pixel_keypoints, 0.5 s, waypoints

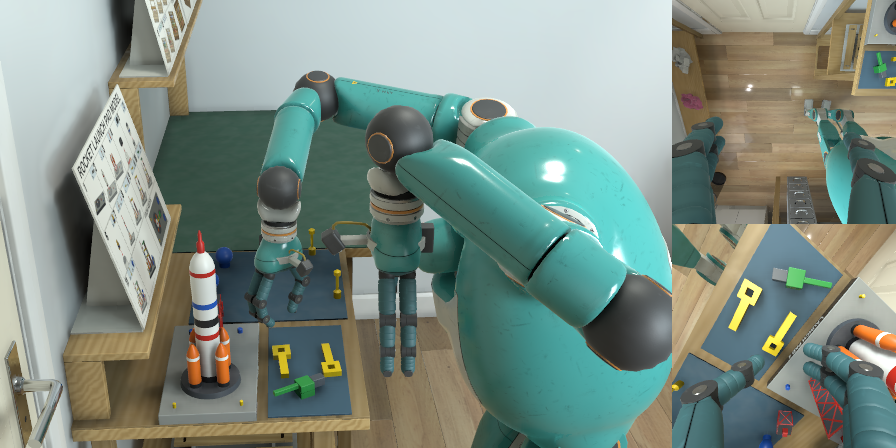R -100 152 1557, -3 90 43, -73 28 -62, 42, tips 0 -30 145, 12 29 147, -12 29 147. L 67 121 1049, 0 90 44, -1 -44 90, 126, tips 0 75 145, 12 -74 147, -12 -74 147. Base. Camera 941, 0 -90 -44

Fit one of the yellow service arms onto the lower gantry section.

R492598506510683497473688515t500499500i500500500m500500500 L559516500 B499500500
